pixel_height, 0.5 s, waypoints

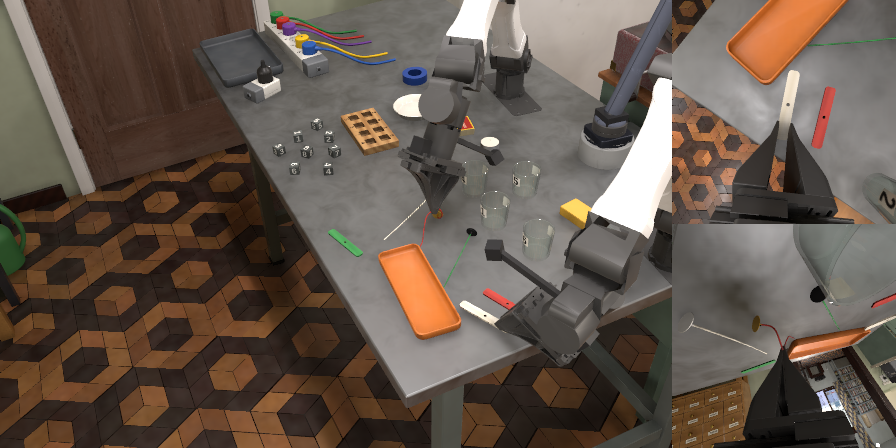R 110 778 957, -36 81 -46, 58 -18 -79, 0. L 184 799 702, -39 87 30, 68 4 74, 14. Camera 828, -6 64 77, 100 9 0

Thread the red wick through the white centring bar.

R436188088499500499500 L503306063498501501498
